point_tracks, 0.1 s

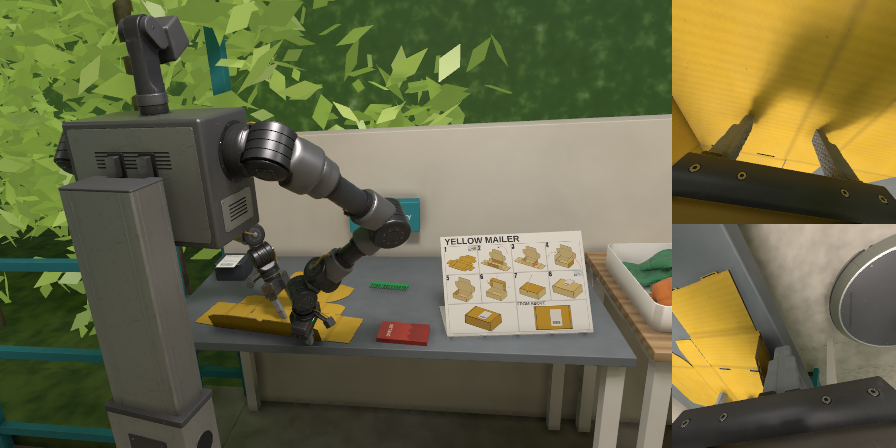R -79 345 1532, 7 76 65, -33 63 -70, 0. L -159 288 1745, 43 89 16, 36 -33 87, 80. Base. Camera 1624, -8 -94 -33
0: (304.2, 312.7, 1.454)
1: (309.7, 336.1, 1.539)
2: (307.2, 341.4, 1.525)
10: (272.2, 277.0, 1.726)
11: (294.5, 301.0, 1.788)
12: (281.7, 315.0, 1.701)
base: (0.000, 0.000, 0.000)

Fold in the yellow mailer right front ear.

0: (307.7, 306.7, 1.472)
1: (312.8, 330.9, 1.554)
2: (310.3, 336.1, 1.540)
10: (272.5, 279.5, 1.730)
11: (294.6, 303.4, 1.793)
12: (281.7, 317.5, 1.705)
